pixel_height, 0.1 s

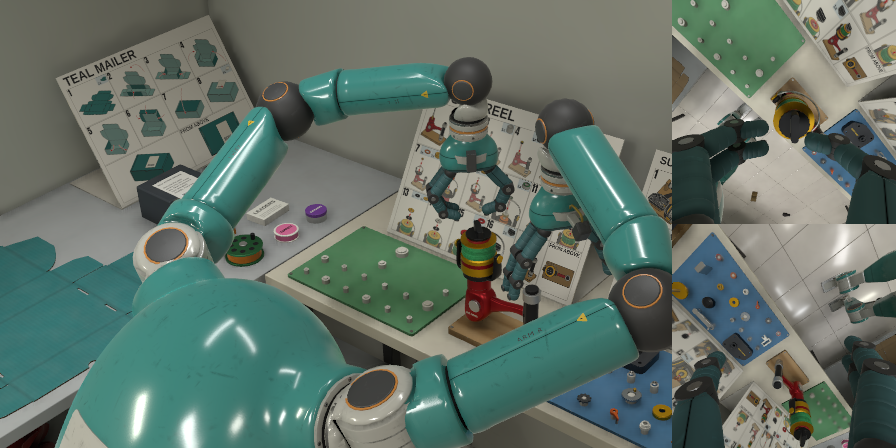R 246 899 1307, 0 100 1, -97 0 -24, 126, tips 0 -75 146, 12 74 147, -12 74 147. L 143 935 1546, -1 100 0, 100 1 1, 34, tips 0 29 130, 12 -23 131, -12 -22 131. Base. Camera 1153, -4 52 85, 100 8 0

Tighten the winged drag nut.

R559275254 L476215218500500499492t500495500i500503500m500502500 B500500500
